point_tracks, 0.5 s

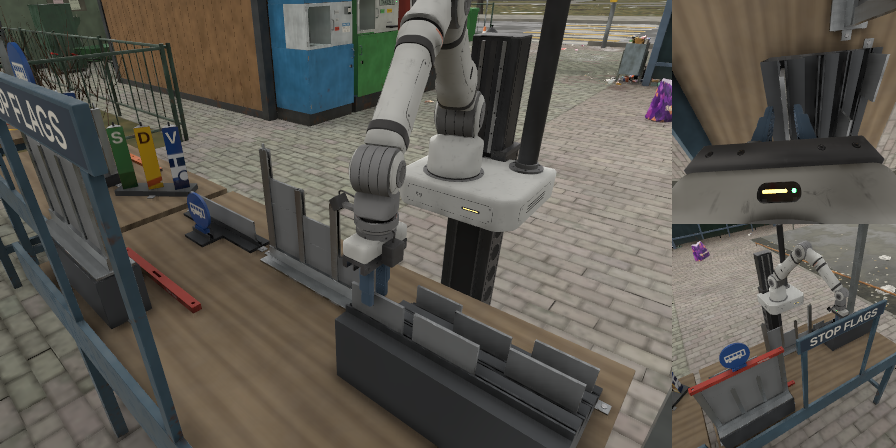R 66 118 738, 2 88 47, 68 -36 64, 28. Base. Camera 1415, -3 -88 -48
0: (375.0, 230.7, 0.682)
1: (364.8, 298.3, 0.723)
2: (382.2, 285.5, 0.754)
base: (0.000, 0.000, 0.000)

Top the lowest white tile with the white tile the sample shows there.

0: (374.9, 235.6, 0.686)
1: (369.9, 298.7, 0.736)
2: (377.1, 293.3, 0.749)
